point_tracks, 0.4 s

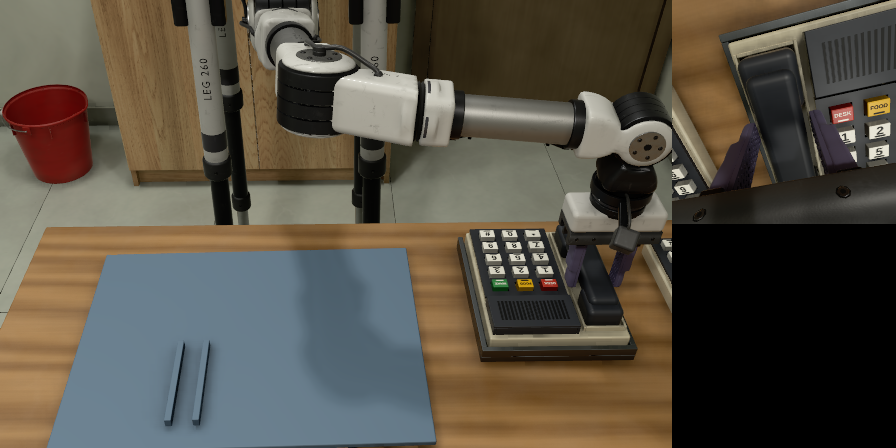R 335 67 947, 0 77 64, -100 1 -1, 47. Base. Camera 725, 0 -77 -64
0: (615.7, 202.0, 0.869)
1: (618.8, 274.4, 0.947)
2: (567.1, 274.8, 0.946)
base: (0.000, 0.000, 0.000)

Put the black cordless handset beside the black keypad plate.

0: (618.2, 193.0, 0.861)
1: (623.4, 266.7, 0.938)
2: (567.2, 267.2, 0.938)
